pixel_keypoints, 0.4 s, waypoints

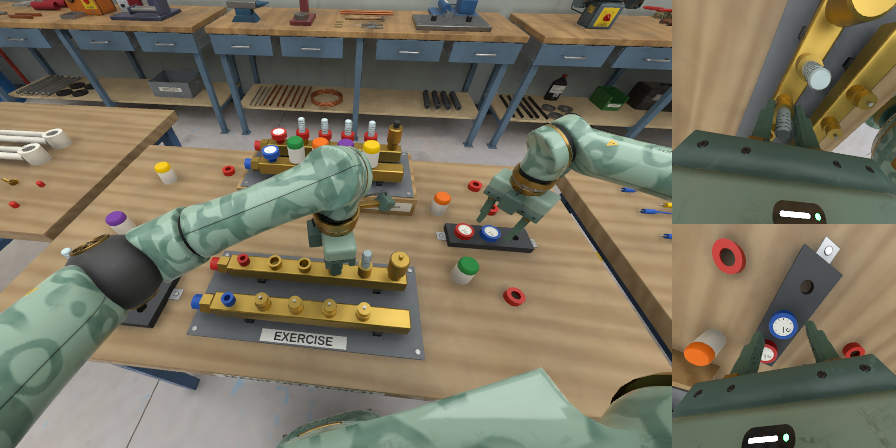R 363 4 578, -1 64 77, 63 60 -50, 58. L -3 72 487, -2 63 77, 15 77 -62, 26. Base. Head -14 50. Camera 1381, 0 -64 -77

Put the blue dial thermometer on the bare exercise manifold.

R688441500 L500493496501574488497536505 B500500500
